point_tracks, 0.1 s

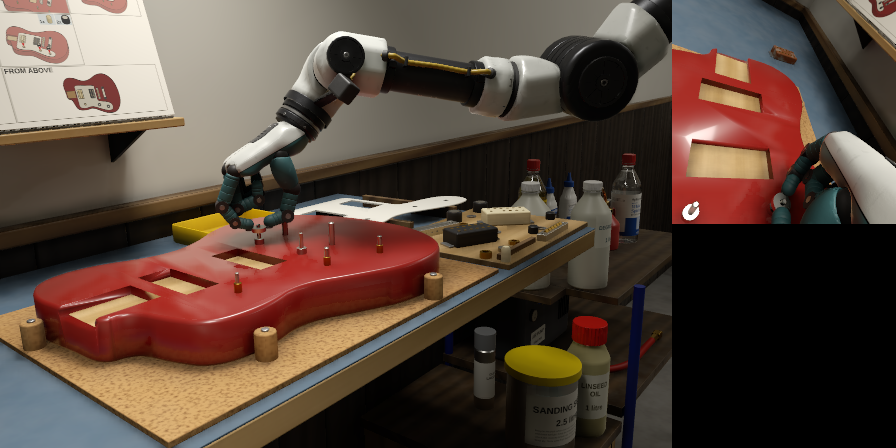R -96 10 786, 1 99 14, -95 6 -31, 5, tips 18 33 106, 18 60 108, 6 45 62, -10 43 56, -22 42 51. Base. Camera 258, -4 -97 -24
0: (254.2, 133.1, 0.770)
1: (267.0, 230.3, 0.790)
2: (247.3, 231.4, 0.783)
3: (0.018, 0.033, 0.106)
4: (0.018, 0.060, 0.108)
5: (0.006, 0.045, 0.062)
6: (-0.010, 0.043, 0.056)
7: (-0.022, 0.042, 0.051)
base: (0.000, 0.000, 0.000)

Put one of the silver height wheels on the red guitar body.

0: (254.3, 139.0, 0.771)
1: (265.3, 235.9, 0.791)
2: (249.4, 236.9, 0.785)
3: (0.018, 0.037, 0.103)
4: (0.020, 0.053, 0.105)
5: (0.006, 0.044, 0.063)
7: (-0.021, 0.041, 0.052)
